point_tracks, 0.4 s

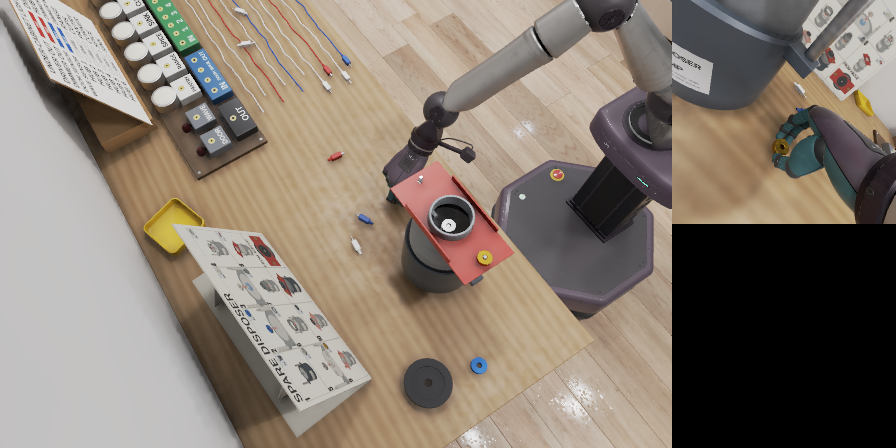R 165 -70 1330, 5 41 91, -69 67 -27, 19, tips 15 29 124, 24 64 125, 6 63 125, -10 43 56, -22 42 50. Base. Camera 1207, -5 -41 -91
0: (407.8, 168.4, 1.221)
1: (409.5, 188.2, 1.335)
2: (398.7, 199.1, 1.325)
3: (0.015, 0.029, 0.124)
4: (0.024, 0.064, 0.125)
5: (0.006, 0.063, 0.125)
6: (-0.010, 0.043, 0.056)
7: (-0.022, 0.042, 0.050)
base: (0.000, 0.000, 0.000)

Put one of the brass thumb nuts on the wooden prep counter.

0: (409.2, 160.3, 1.199)
1: (412.4, 179.6, 1.315)
2: (398.4, 193.7, 1.301)
3: (0.015, 0.023, 0.124)
4: (0.024, 0.071, 0.125)
5: (0.006, 0.070, 0.126)
6: (-0.010, 0.042, 0.057)
7: (-0.021, 0.041, 0.051)
